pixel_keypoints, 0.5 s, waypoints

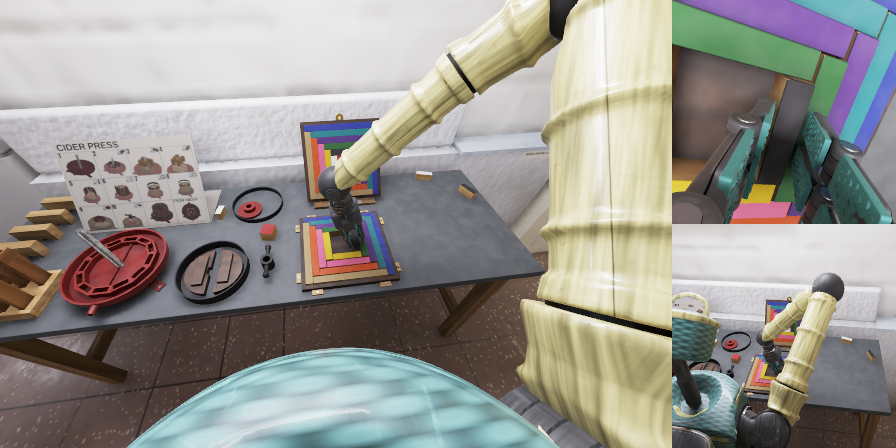R 60 42 763, 27 62 74, 95 -28 -12, 26. Base. Camera 1347, 0 -68 -73

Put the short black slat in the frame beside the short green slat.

R513466473514509477530502476 B500500500
